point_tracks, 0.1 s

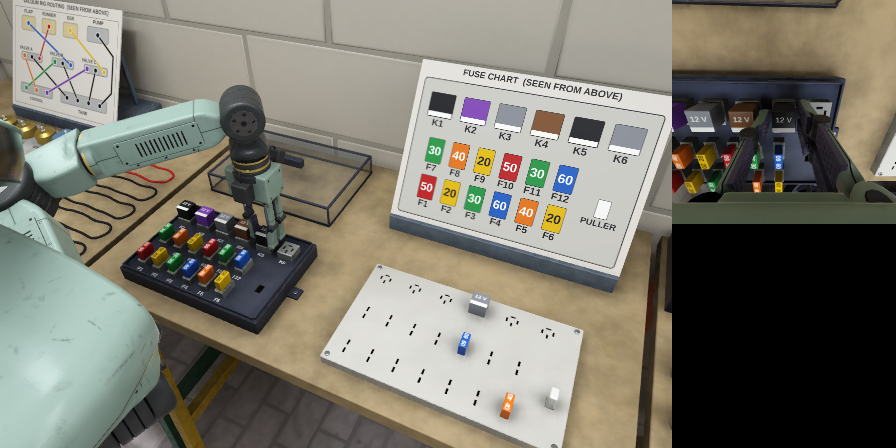R -133 14 944, 5 76 65, 89 26 -38, 35. Base. Camera 675, -5 -75 -65
0: (253.8, 178.2, 0.866)
1: (251.8, 226.8, 0.954)
2: (276.4, 234.5, 0.934)
base: (0.000, 0.000, 0.000)

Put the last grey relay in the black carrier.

0: (253.3, 173.7, 0.860)
1: (251.3, 223.0, 0.948)
2: (276.1, 230.8, 0.927)
